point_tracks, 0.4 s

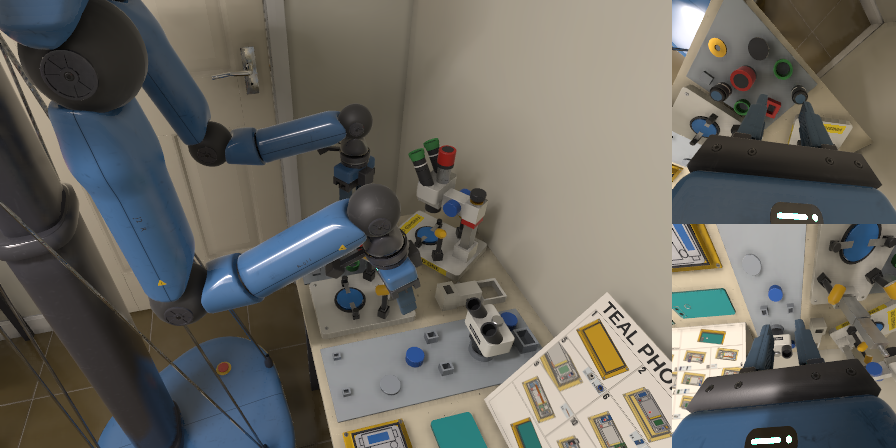R 116 129 790, 28 67 69, -34 -61 72, 31. L 44 -51 1112, 1 76 65, 68 -48 55, 46. Base. Camera 801, -1 -76 -65
0: (387.7, 254.2, 0.707)
1: (408.1, 307.3, 0.772)
2: (395.0, 286.1, 0.809)
10: (353.6, 161.3, 1.034)
11: (361.6, 196.5, 1.130)
12: (344.0, 208.7, 1.094)
base: (0.000, 0.000, 0.000)

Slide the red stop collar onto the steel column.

0: (393.0, 269.1, 0.690)
1: (411.8, 322.6, 0.755)
2: (398.0, 300.2, 0.792)
10: (367.0, 192.3, 1.026)
11: (376.2, 226.8, 1.117)
12: (354.4, 236.6, 1.091)
